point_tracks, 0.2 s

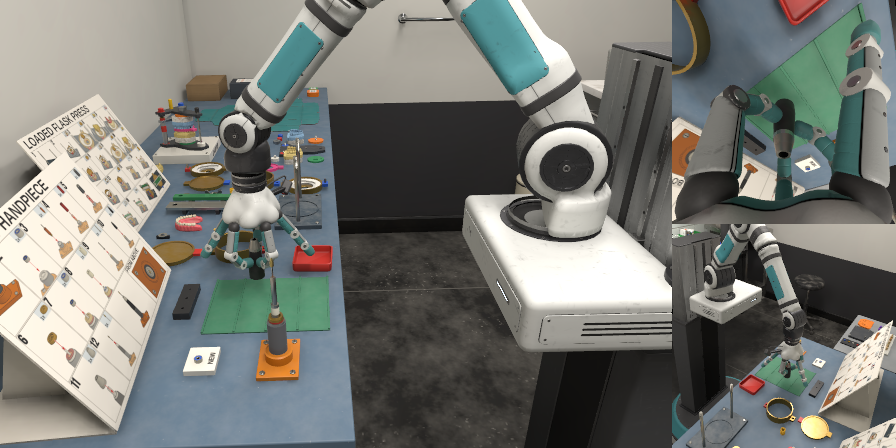R -149 70 980, 1 90 43, 3 43 -90, 19, tips 0 -17 133, 100 -33 140, 11 14 133, -10 15 133, -99 -32 141. Base. Camera 558, -1 -90 -44
0: (250.1, 201.6, 0.928)
1: (256.1, 255.7, 0.998)
2: (253.8, 266.2, 0.962)
3: (0.000, -0.017, 0.133)
4: (0.100, -0.033, 0.140)
5: (0.011, 0.014, 0.133)
6: (-0.010, 0.015, 0.133)
7: (-0.099, -0.032, 0.141)
base: (0.000, 0.000, 0.000)

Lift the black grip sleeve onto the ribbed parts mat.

0: (249.6, 206.0, 0.948)
1: (254.9, 260.3, 1.012)
2: (253.5, 267.0, 0.990)
3: (0.000, -0.005, 0.123)
5: (0.003, 0.004, 0.123)
6: (-0.004, 0.005, 0.125)
